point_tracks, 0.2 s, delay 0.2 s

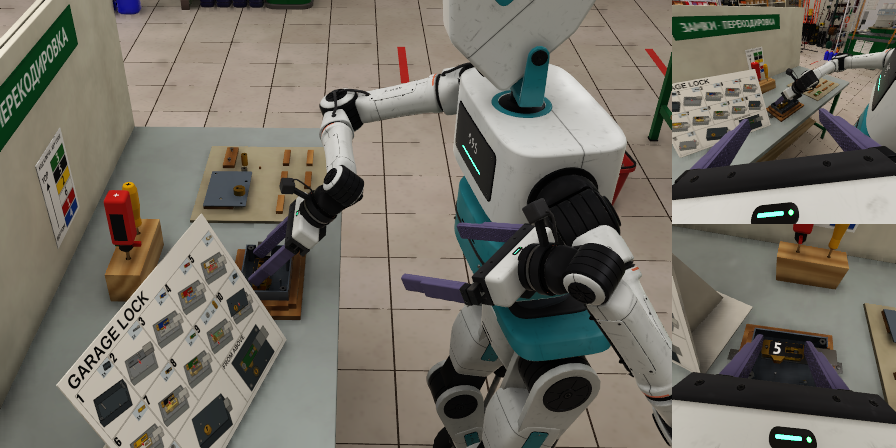R -156 83 1552, -66 60 46, 3 -59 81, 77. L 156 48 1156, -64 -6 77, 67 -54 52, 128. Base. Camera 1043, 0 -81 -59
0: (295.7, 228.7, 1.497)
1: (255.3, 279.5, 1.513)
2: (260.5, 249.2, 1.591)
10: (503.0, 262.6, 1.064)
11: (466.9, 228.3, 1.194)
12: (408.3, 283.4, 1.118)
base: (0.000, 0.000, 0.000)

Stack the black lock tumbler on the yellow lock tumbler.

0: (295.9, 232.6, 1.503)
1: (255.9, 281.6, 1.523)
2: (260.5, 254.3, 1.593)
